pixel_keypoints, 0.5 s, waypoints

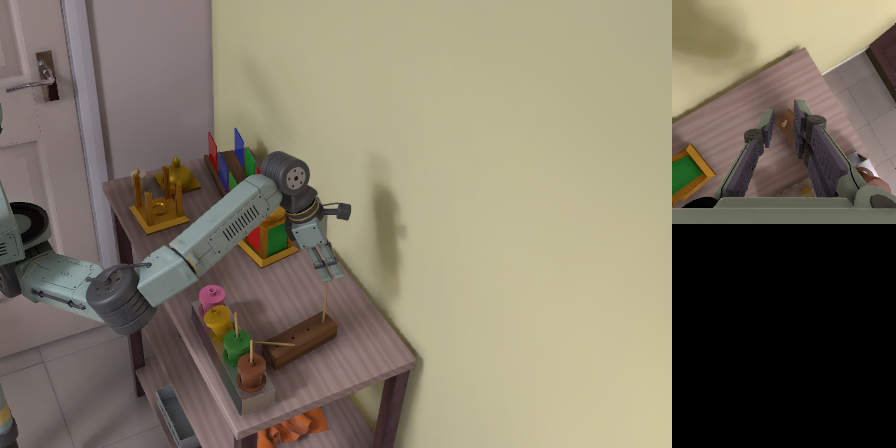R -9 85 1599, 34 72 60, -2 64 -76, 23. Base. Camera 1288, 8 -76 -64

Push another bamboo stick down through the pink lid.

R469532529491587524490605527 B500500500
